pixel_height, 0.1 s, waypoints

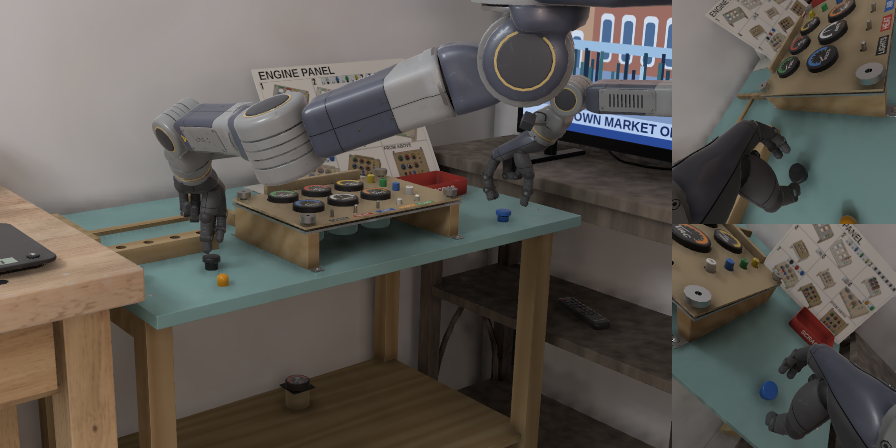R 339 451 1785, 0 100 0, -73 0 69, 56, tips 15 12 124, 24 82 125, 6 83 125, -10 41 66, -22 39 59. L -200 451 1482, 0 100 0, -7 0 -100, 42, tips 15 -18 124, 23 -75 125, 6 -75 125, -10 -40 66, -21 -40 59. Base. Camera 500, 0 27 96, 100 -1 0

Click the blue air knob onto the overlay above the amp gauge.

R506195050500500500498t500503500i500498500m500498500r500500500l500500500 L210238050500497500501t500500500i500500500m500500500l499500500 B501500500
